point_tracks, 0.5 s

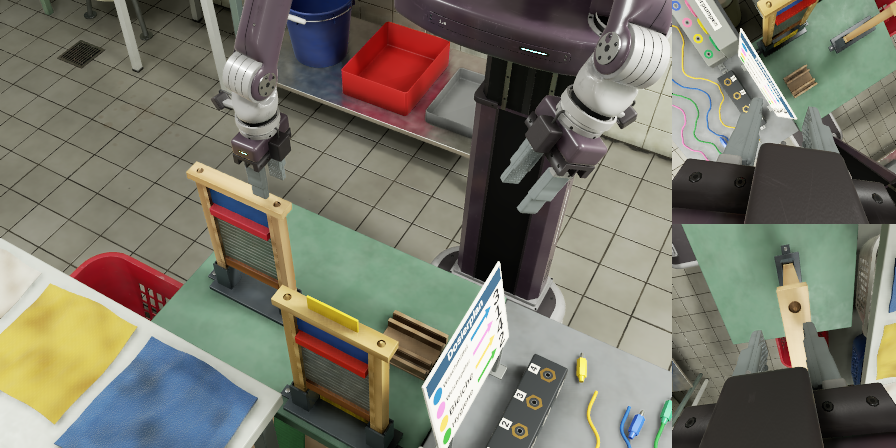R -114 -73 1309, 5 65 76, -52 67 -53, 39. L 245 -45 1019, -39 65 65, -28 -76 58, 43. Base. Camera 1305, -5 -65 -76
0: (258.6, 127.1, 1.218)
1: (277.6, 168.8, 1.325)
2: (257.8, 191.2, 1.293)
10: (575.6, 121.7, 0.941)
11: (511.3, 171.2, 1.038)
12: (531.7, 206.5, 1.001)
base: (0.000, 0.000, 0.000)

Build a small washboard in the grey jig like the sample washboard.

0: (283.9, 92.9, 1.245)
1: (308.8, 127.2, 1.366)
2: (272.6, 167.7, 1.305)
10: (576.4, 120.4, 0.942)
11: (512.0, 170.1, 1.038)
12: (532.4, 205.3, 1.001)
